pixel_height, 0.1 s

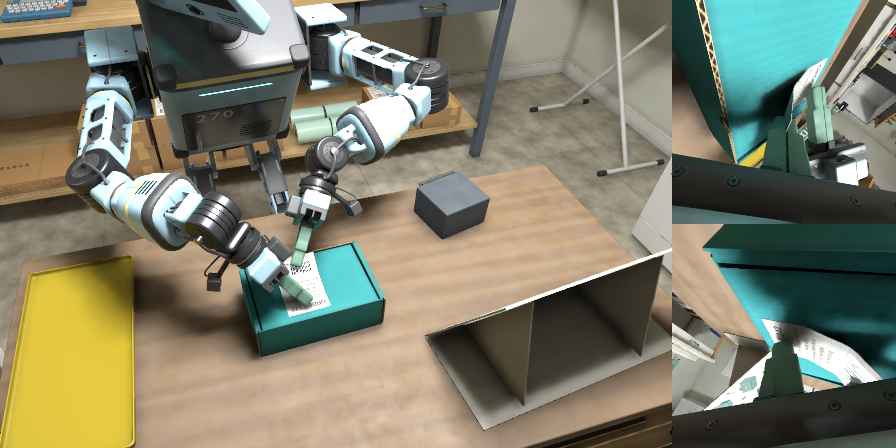R -51 724 586, 68 72 -16, -29 46 84, 0. L -67 712 662, -25 53 -81, 20 -79 -58, 0. Base. Camera 815, 0 68 73, 100 -1 0

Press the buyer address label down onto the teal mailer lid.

R303299083500500500500 L296259102500500500499 B500500500
